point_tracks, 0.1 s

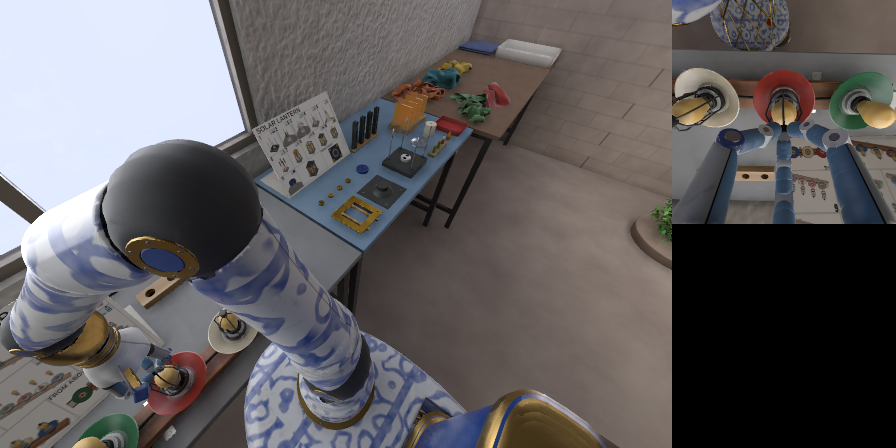R -365 288 527, -1 65 76, -93 28 -25, 10, tips 0 -12 146, 11 6 146, -12 7 146. Base. Camera 1602, 0 -65 -76
0: (111.3, 352.0, 0.436)
1: (158.0, 365.7, 0.531)
2: (141.4, 372.0, 0.524)
3: (0.000, -0.012, 0.146)
4: (0.011, 0.006, 0.146)
5: (-0.012, 0.007, 0.146)
base: (0.000, 0.000, 0.000)

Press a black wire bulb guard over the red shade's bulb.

0: (116.8, 354.4, 0.446)
1: (158.8, 368.4, 0.540)
2: (147.8, 372.6, 0.535)
3: (0.000, 0.001, 0.139)
4: (-0.004, -0.002, 0.137)
5: (0.004, -0.004, 0.136)
